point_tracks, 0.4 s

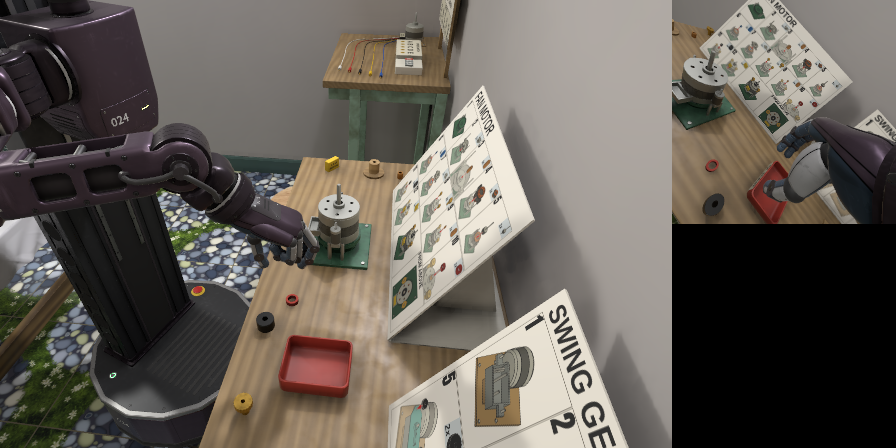R -74 50 597, 0 77 63, 99 -7 8, 38, tips 13 14 105, 20 64 106, 5 65 105, -8 34 55, -18 32 50. Base. Camera 578, 0 -78 -63
0: (273.8, 187.3, 0.522)
1: (260.8, 260.2, 0.595)
2: (302.7, 257.0, 0.600)
3: (0.013, 0.014, 0.105)
4: (0.020, 0.064, 0.106)
5: (0.005, 0.065, 0.105)
6: (-0.008, 0.034, 0.055)
7: (-0.018, 0.032, 0.050)
base: (0.000, 0.000, 0.000)

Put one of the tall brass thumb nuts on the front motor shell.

0: (239.7, 262.7, 0.478)
1: (229.9, 328.7, 0.554)
2: (274.8, 329.8, 0.553)
4: (0.020, 0.065, 0.106)
6: (-0.008, 0.034, 0.054)
